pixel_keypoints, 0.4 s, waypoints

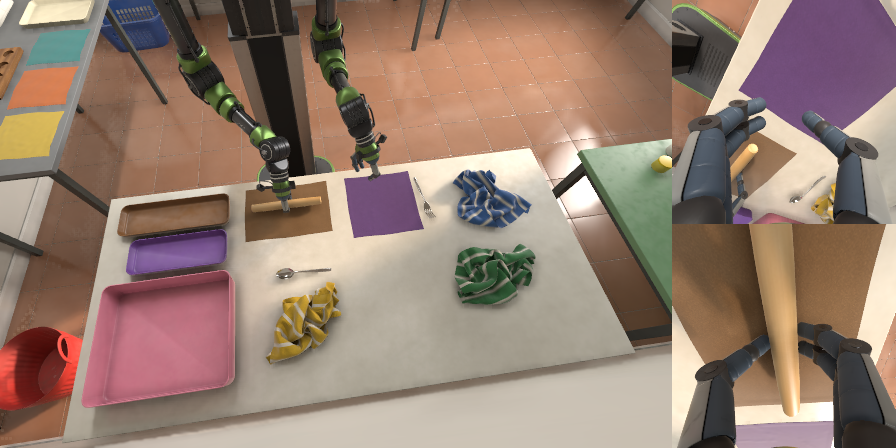R -183 -77 1185, 1 44 90, -13 -89 44, 26, tips 0 -22 145, 12 21 147, -12 21 147. L 103 -183 1119, 2 44 90, 63 69 -35, 40, tips 0 29 146, 12 -28 147, -12 -28 147. Base. Camera 1057, -1 -44 -90

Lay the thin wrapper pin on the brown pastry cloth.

R445444505451475507450464502t500514495i500487496m500487496 L530388500535430498521412502t500500500i500500500m500500500 B500500500
